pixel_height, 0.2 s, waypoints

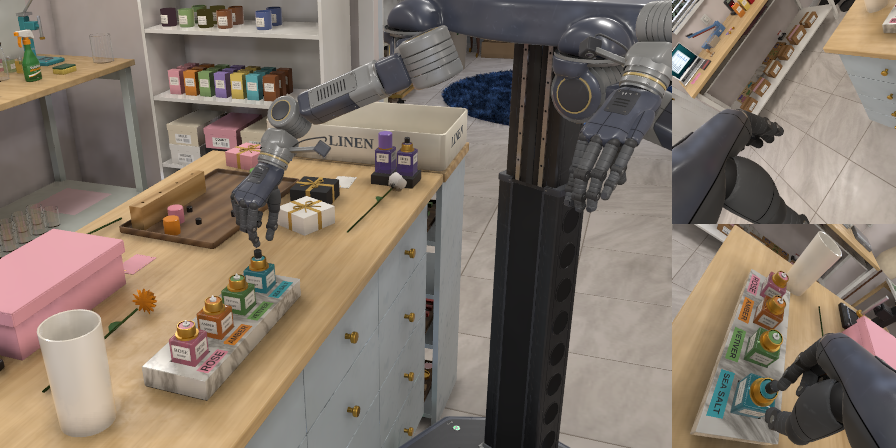R -160 600 1304, -1 100 -2, -60 -2 -80, 11, tips 15 28 125, 15 64 126, 6 44 75, -10 40 66, -22 39 59. L 350 387 972, 0 100 0, 75 0 66, 96, tips 15 12 123, 21 -106 124, 4 -106 125, -13 -107 122, -28 -104 102. Base. Camera 737, -1 40 91, 100 3 0

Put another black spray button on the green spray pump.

R262236138500500500500t500500500i500501500m500500500r500500499l500500500 L597187349 B500500500
